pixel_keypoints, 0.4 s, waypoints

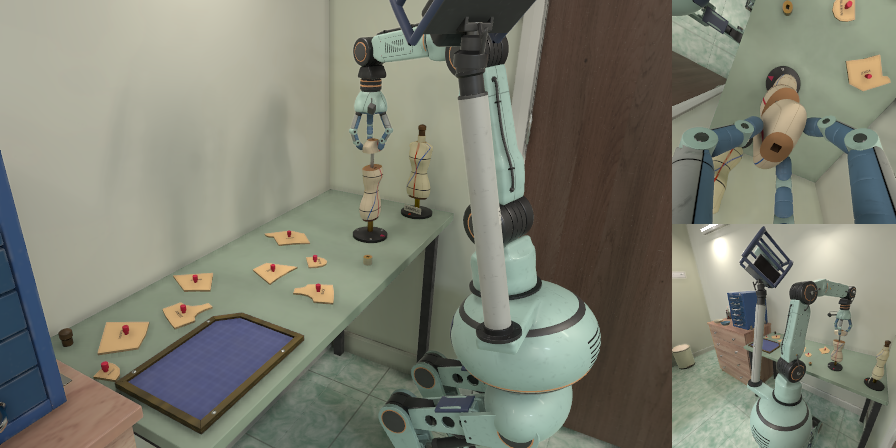R 98 -230 1431, 2 92 39, -85 -19 49, 46, tips 0 -33 147, 26 15 146, -27 15 146. Base. Camera 631, 0 -92 -39

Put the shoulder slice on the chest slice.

R533322503540386506525383500t500511497i495492498m504492498 B500500500
